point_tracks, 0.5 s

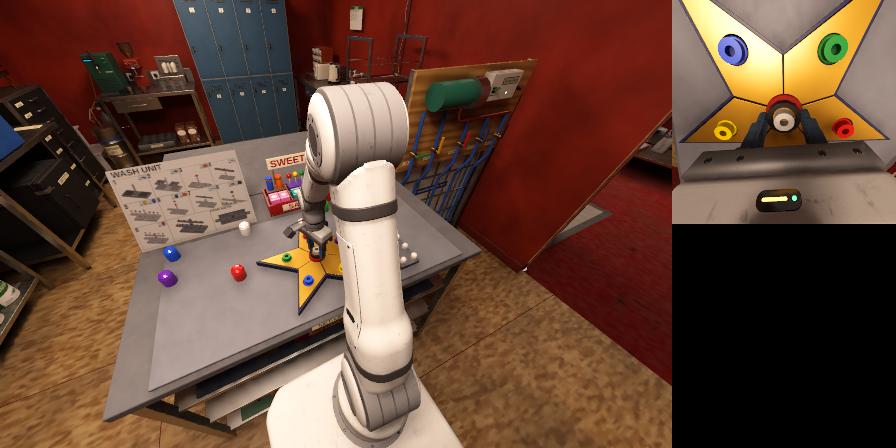R -66 90 768, 0 73 68, -73 -47 50, 46. Base. Camera 1529, 0 -74 -68
0: (313.3, 223.8, 0.686)
1: (322.6, 254.5, 0.751)
2: (309.3, 244.3, 0.784)
base: (0.000, 0.000, 0.000)

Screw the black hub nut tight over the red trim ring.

0: (313.8, 224.3, 0.689)
1: (313.0, 255.8, 0.751)
2: (318.6, 243.9, 0.790)
